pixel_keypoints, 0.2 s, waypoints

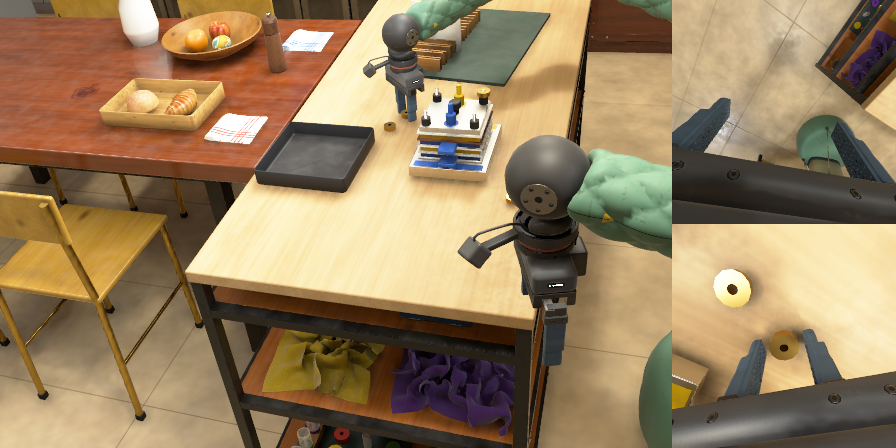R 176 -277 1842, 12 79 60, -42 -51 75, 42. L 249 115 904, 13 79 60, 0 -61 80, 110. Base. Camera 927, -13 -79 -60

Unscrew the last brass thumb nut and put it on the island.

R566263499576336499563322499 L706526500691586500714699500 B500500500
